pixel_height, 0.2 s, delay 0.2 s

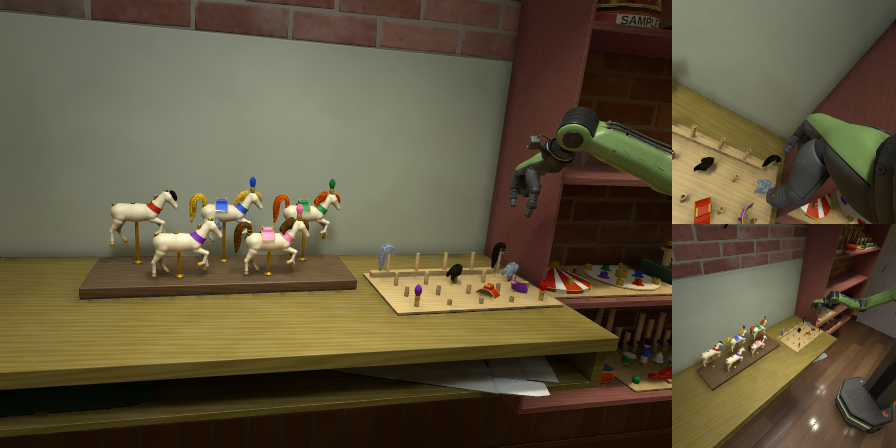R 440 202 1074, -6 99 8, -11 -9 99, 38, tips 15 11 124, 15 83 125, 6 44 74, -10 40 66. Base. Camera 412, 2 25 97, 100 -7 0

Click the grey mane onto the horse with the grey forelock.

R516235130500490492499t500500500i500499500m500500500r500500500 B500500500
